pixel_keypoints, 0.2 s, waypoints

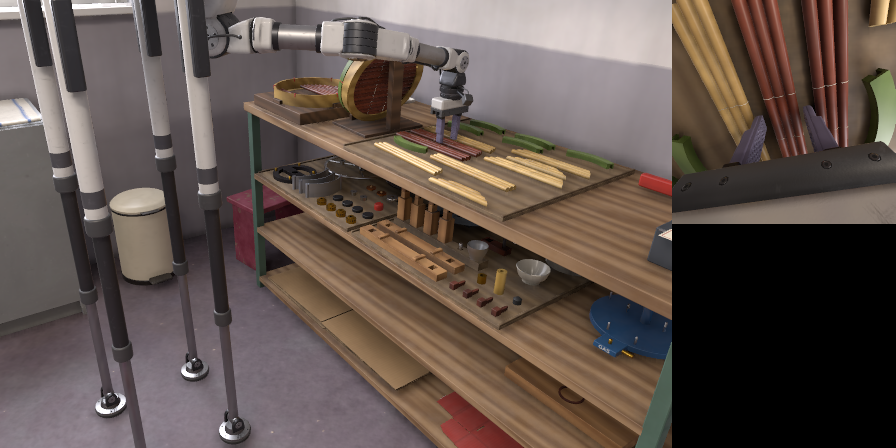R 334 -262 1709, -1 90 44, -82 25 -52, 49. Base. Camera 1365, 2 -90 -44

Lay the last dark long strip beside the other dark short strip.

R613312501 B500500500
